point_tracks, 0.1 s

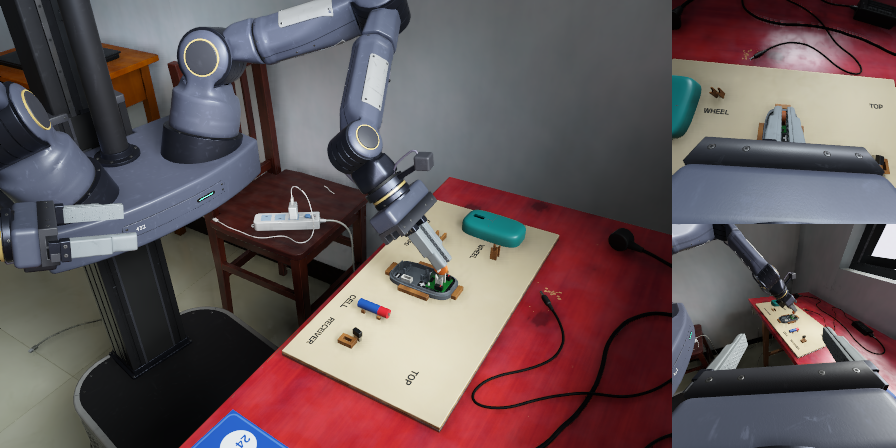R -276 2 765, 90 -9 43, 44 32 -84, 110. L 168 56 958, 61 79 7, -56 49 -67, 6. Camera 661, -5 -83 -56
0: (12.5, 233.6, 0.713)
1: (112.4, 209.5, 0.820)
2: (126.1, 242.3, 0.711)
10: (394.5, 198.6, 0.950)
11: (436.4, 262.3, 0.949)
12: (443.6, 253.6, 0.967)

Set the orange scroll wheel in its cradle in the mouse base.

0: (12.6, 233.6, 0.713)
1: (112.5, 209.6, 0.820)
2: (126.2, 242.3, 0.711)
10: (394.2, 200.2, 0.951)
11: (437.0, 262.8, 0.953)
12: (442.5, 256.1, 0.966)
